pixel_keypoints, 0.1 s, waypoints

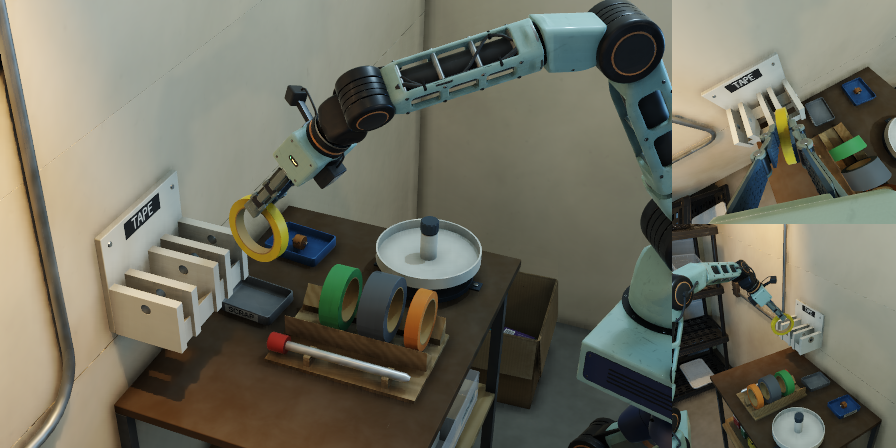R -109 -35 1563, -53 46 71, 60 -40 70, 17. Base. Camera 1176, -1 -83 -56

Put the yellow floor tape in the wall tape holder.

R465401494416465495423457488 B500500500
